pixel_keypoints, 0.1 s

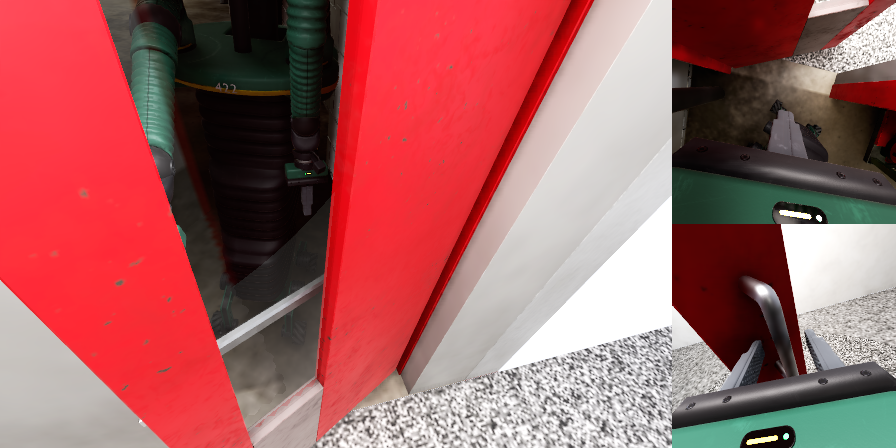R -282 144 495, 13 92 -37, -98 7 -18, 60. L -84 -41 1009, -3 82 58, -96 13 -24, 0. Base. Camera 1691, 8 -71 -70

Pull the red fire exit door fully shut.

R309532500333645499272655499 L470422502467478501474477501 B500500500
